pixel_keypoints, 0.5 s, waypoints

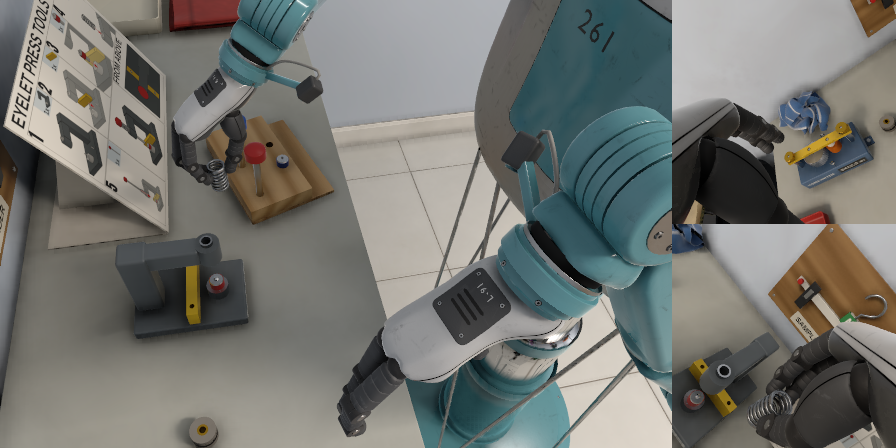R -156 -73 730, -2 61 79, -90 33 -28, 16, tips 15 31 125, 24 62 125, 6 61 125. L 64 122 441, -3 61 79, 90 -33 29, 96, tips 15 12 123, 21 -106 124, 4 -106 125. Base. Camera 761, 3 -61 -79

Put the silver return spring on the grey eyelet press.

R344384466371481469355490473t501517495i499493498m500489495 L608615500639684500515775500 B500500500
